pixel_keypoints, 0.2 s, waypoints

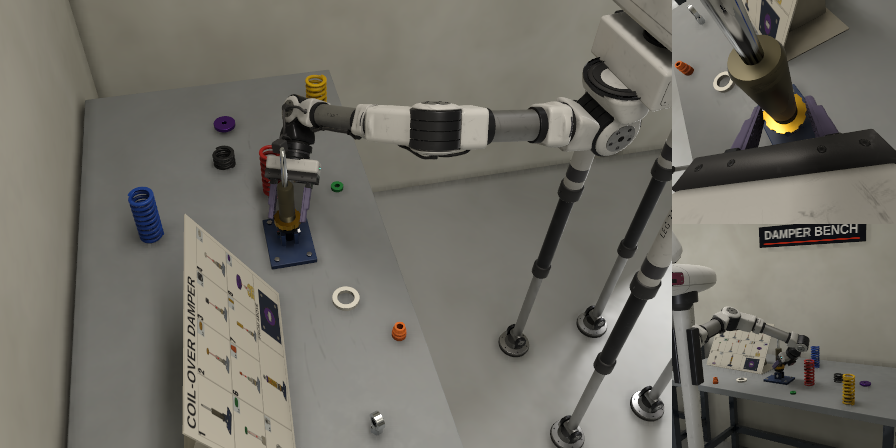R -103 -19 1482, -12 99 -5, -99 -11 11, 57. Base. Camera 1937, 0 -68 -73

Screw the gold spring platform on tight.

R471408495465493495437477504 B500500500
